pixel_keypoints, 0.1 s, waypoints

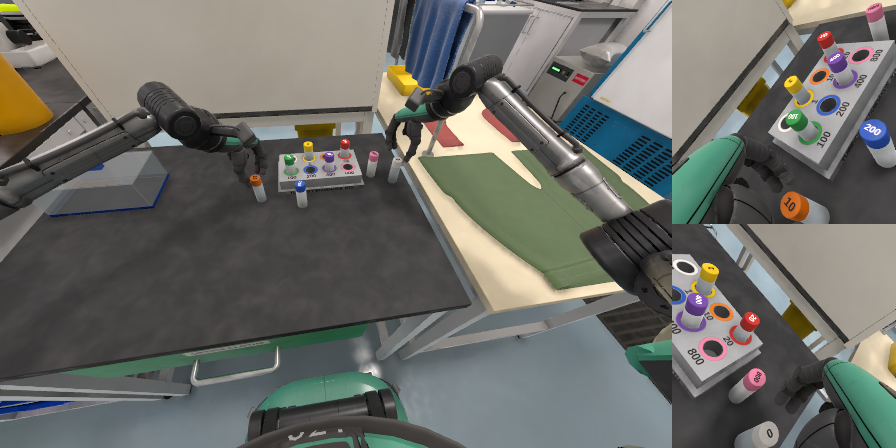R 163 -187 572, -2 63 78, -46 -70 55, 44, tips 15 18 124, 24 76 125, 7 76 125, -10 40 66, -21 39 59. L -195 -114 533, -2 62 79, -30 75 -59, 35, tips 15 -22 124, 23 -72 125, 6 -73 125, -10 -40 66, -21 -39 60. Base. Head -8 42. Camera 1250, 2 -62 -78

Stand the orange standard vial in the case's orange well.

R576315499571400495554378503t500500500i500500500m500500500r500500499l500500500 L402357504412441500424417507t500503500i500499500m500499500r500500501l500500501 B500500500 E500501
